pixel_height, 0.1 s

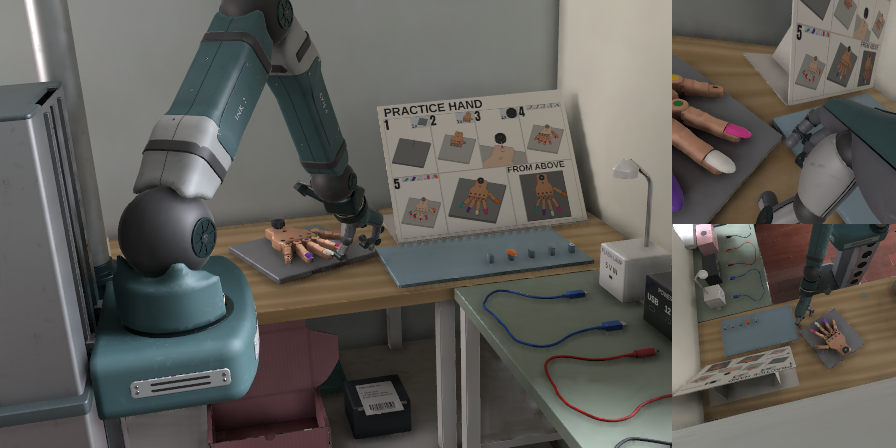R 6 562 1456, -19 95 24, 74 -2 67, 38, tips 15 10 114, 15 83 115, 6 44 75. Base. Camera 591, -2 32 95, 100 6 0

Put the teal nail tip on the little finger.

R356260013500500500499t500500500i500500500m500500500 B500500500
